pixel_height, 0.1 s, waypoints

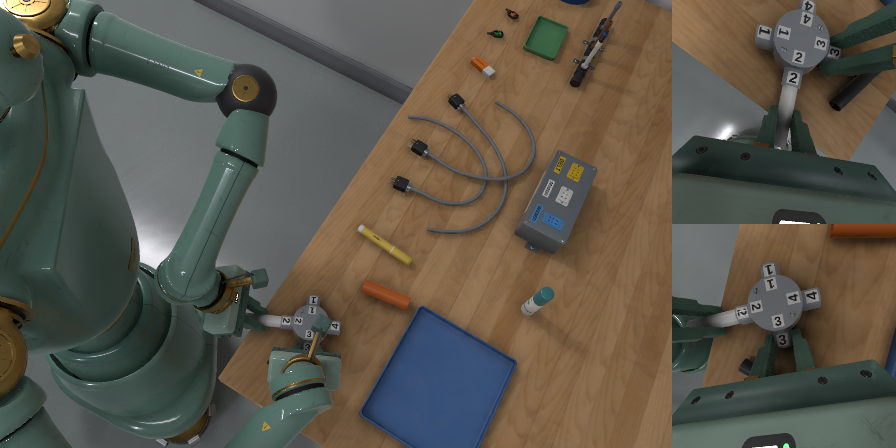R 6 972 225, 4 87 49, 100 0 -9, 24. L -83 975 281, 48 88 -6, -9 -2 -100, 19. Camera 990, 5 90 44, 100 -6 0

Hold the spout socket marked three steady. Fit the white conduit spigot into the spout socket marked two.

R303348018501495503490 L265319015500500500482
